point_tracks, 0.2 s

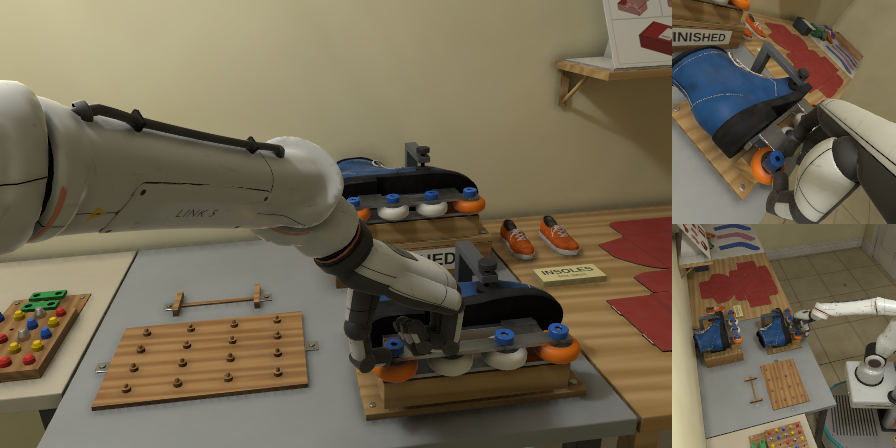R 82 172 698, 5 92 39, 91 -20 36, 13, tips 25 43 155, 25 91 156, 8 62 106, -14 57 94, -30 56 85. Base. Camera 516, -5 -92 -38
0: (400.4, 275.7, 0.651)
1: (389.2, 364.6, 0.692)
2: (412.1, 357.1, 0.703)
3: (0.025, 0.043, 0.155)
4: (0.025, 0.091, 0.156)
5: (0.008, 0.062, 0.106)
6: (-0.014, 0.057, 0.094)
7: (-0.030, 0.056, 0.085)
base: (0.000, 0.000, 0.000)

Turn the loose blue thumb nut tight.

0: (399.6, 266.5, 0.672)
1: (389.1, 353.4, 0.713)
2: (411.2, 346.4, 0.724)
3: (0.025, 0.042, 0.155)
4: (0.025, 0.089, 0.156)
